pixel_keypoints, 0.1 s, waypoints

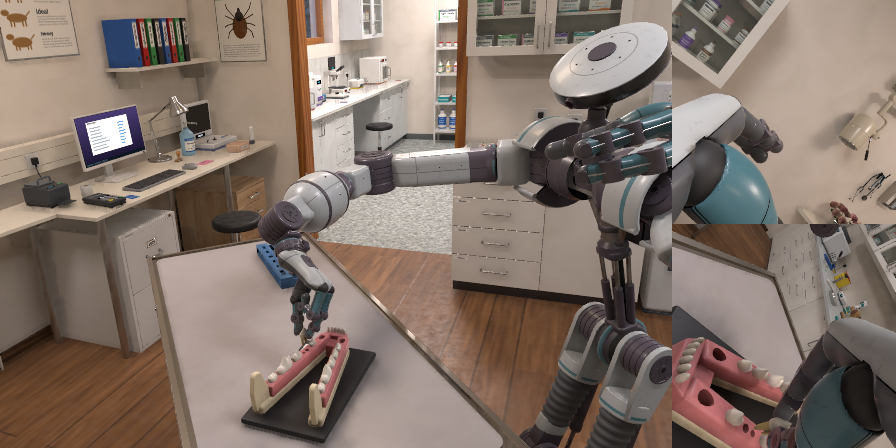R -68 229 1234, -19 98 -10, 78 9 -63, 0, tips 22 43 153, 25 70 154, 9 56 79. L 256 -76 604, -96 21 19, 15 -17 97, 119, tips 21 14 152, 30 -130 154, 6 -130 154. Base. Camera 740, -5 -94 -33

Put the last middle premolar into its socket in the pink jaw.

R479577498465655500473659496t501509497i501491497m500500500 L854350501722387501756396501 B500500500
